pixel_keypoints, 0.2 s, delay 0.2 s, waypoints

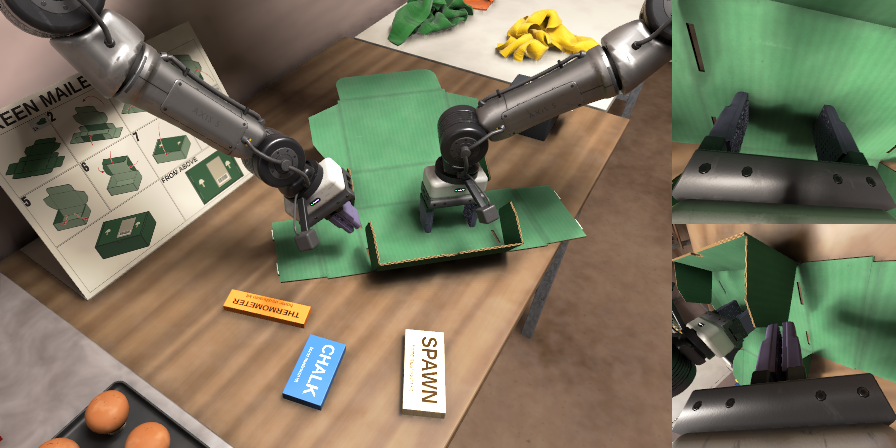R 21 -9 874, 63 49 60, -76 52 38, 3. L 198 -10 970, 1 73 69, -99 13 -11, 69. Base. Camera 1476, -1 -73 -69

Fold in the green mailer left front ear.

R469361472526447463482449502 L619412507585498506636488506 B500500500
